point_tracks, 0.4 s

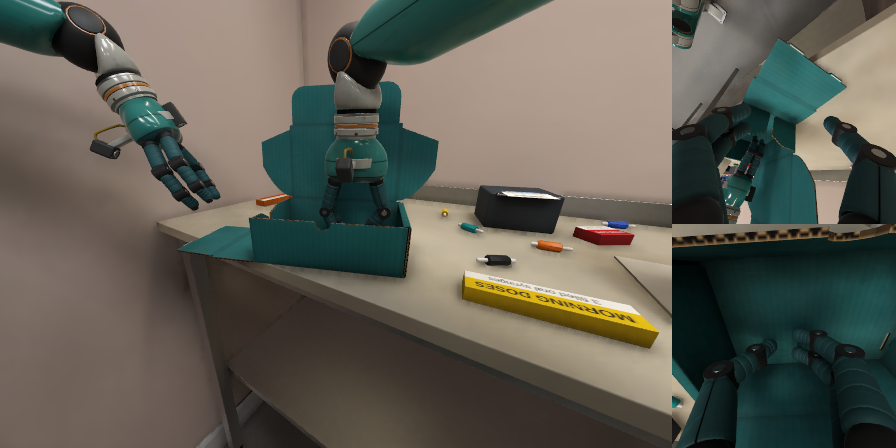R 31 12 374, 2 90 43, -98 -7 19, 16, tips 0 -16 146, 12 17 147, -12 16 147. L -216 -49 370, 47 82 32, -28 -21 94, 81, tips 0 54 146, 12 -44 145, -12 -46 146. Base. Head 22 19. Camera 160, 0 -95 -32
0: (354.7, 156.1, 0.322)
1: (364.2, 231.0, 0.371)
2: (342.9, 229.3, 0.378)
3: (0.000, -0.016, 0.146)
4: (0.012, 0.017, 0.147)
5: (-0.012, 0.016, 0.147)
10: (150.4, 123.0, 0.331)
11: (211.2, 190.9, 0.417)
12: (194.8, 196.1, 0.322)
13: (0.000, 0.054, 0.146)
14: (0.012, -0.044, 0.145)
15: (-0.012, -0.046, 0.146)
base: (0.000, 0.000, 0.000)
head: (0.382, 0.325)

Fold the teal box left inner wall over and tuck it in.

0: (354.8, 155.9, 0.319)
1: (363.3, 231.3, 0.368)
2: (344.0, 229.8, 0.374)
3: (0.000, -0.015, 0.146)
4: (0.012, 0.014, 0.147)
5: (-0.012, 0.015, 0.147)
10: (144.4, 122.4, 0.326)
11: (200.2, 194.5, 0.398)
12: (196.3, 193.7, 0.331)
13: (0.000, 0.040, 0.138)
14: (0.012, -0.032, 0.131)
15: (-0.012, -0.032, 0.132)
head: (0.379, 0.325)
